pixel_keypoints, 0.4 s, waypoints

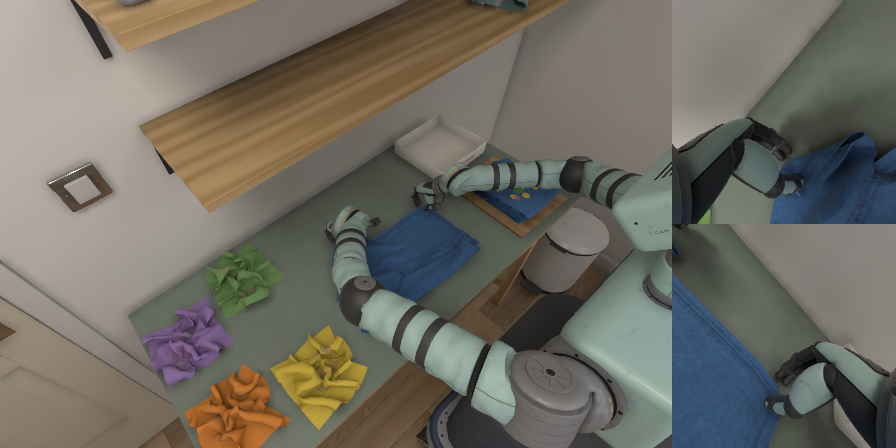R 271 -56 1206, 8 63 77, -62 -57 54, 24, tips 12 21 105, 18 57 105, 4 58 106. L 9 56 1138, 11 66 74, 61 55 -57, 28, tips 13 -19 104, 18 -60 106, 3 -60 105. Base. Camera 1720, -7 -62 -78

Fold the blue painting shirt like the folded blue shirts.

R588433502589478504580469500t500504500i500497500m500497500 L498487501506533504498522499t500498501i500504500m500502501 B500500500
